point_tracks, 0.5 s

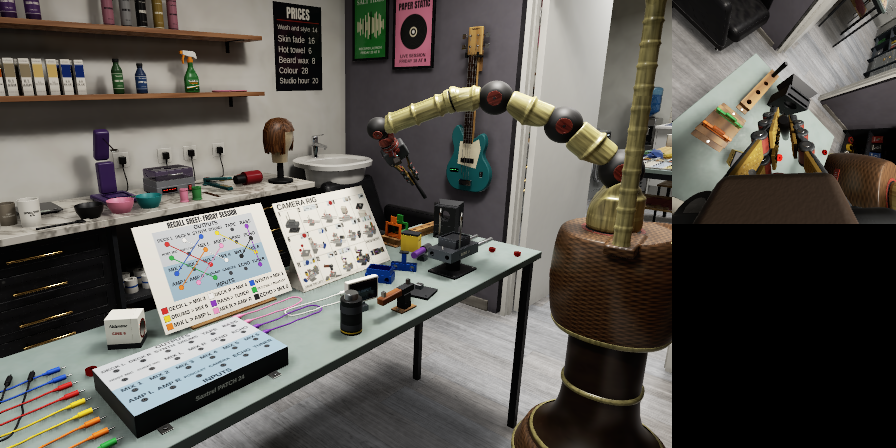R 305 -185 1958, 55 59 60, 82 -51 -26, 13. Base. Camera 629, -1 -96 -27
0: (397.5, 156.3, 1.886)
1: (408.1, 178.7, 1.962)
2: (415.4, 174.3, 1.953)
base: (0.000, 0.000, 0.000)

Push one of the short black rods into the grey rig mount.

0: (399.8, 161.3, 1.766)
1: (412.9, 184.5, 1.838)
2: (417.2, 179.2, 1.841)
